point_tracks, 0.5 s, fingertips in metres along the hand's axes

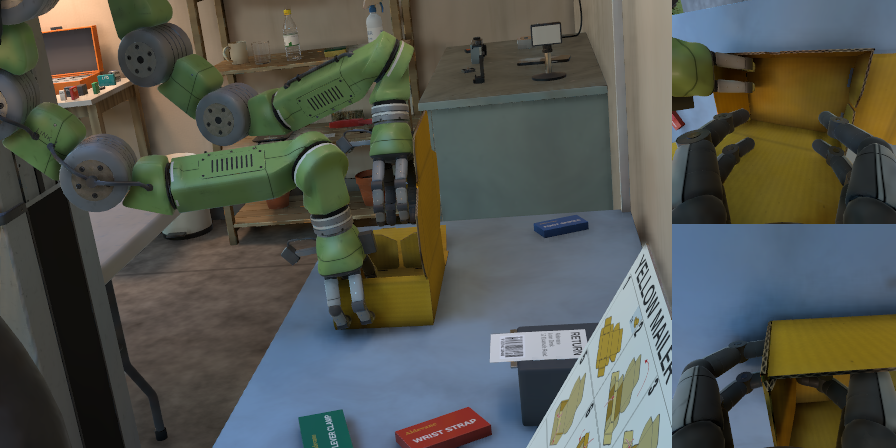R 39 142 1451, 28 91 32, 18 -38 91, 24, tips 18 -20 130, 18 20 130, -18 20 130, -18 -20 131. L 99 -12 1538, 7 100 -2, 22 0 97, 77, tips 18 46 147, 18 -47 147, -18 -43 145, -18 43 145. Base. Camera 594, -13 -94 -30
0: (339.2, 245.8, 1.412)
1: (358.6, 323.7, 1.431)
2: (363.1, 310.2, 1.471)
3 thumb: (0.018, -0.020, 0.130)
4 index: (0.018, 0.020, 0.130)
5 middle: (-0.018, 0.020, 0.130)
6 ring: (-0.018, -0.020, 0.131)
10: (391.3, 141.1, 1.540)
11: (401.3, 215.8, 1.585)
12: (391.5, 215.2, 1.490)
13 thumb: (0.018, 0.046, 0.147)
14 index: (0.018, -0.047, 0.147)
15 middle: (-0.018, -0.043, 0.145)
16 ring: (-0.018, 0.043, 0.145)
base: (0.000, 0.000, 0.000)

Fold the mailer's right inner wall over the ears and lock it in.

0: (339.5, 246.3, 1.413)
1: (359.2, 323.6, 1.434)
2: (363.2, 311.4, 1.470)
3 thumb: (0.018, -0.019, 0.130)
4 index: (0.018, 0.017, 0.130)
5 middle: (-0.018, 0.020, 0.131)
6 ring: (-0.018, -0.018, 0.130)
10: (394.3, 161.0, 1.477)
11: (400.0, 243.0, 1.455)
12: (388.1, 214.0, 1.380)
13 thumb: (0.018, 0.044, 0.146)
14 index: (0.018, -0.044, 0.146)
15 middle: (-0.018, -0.044, 0.145)
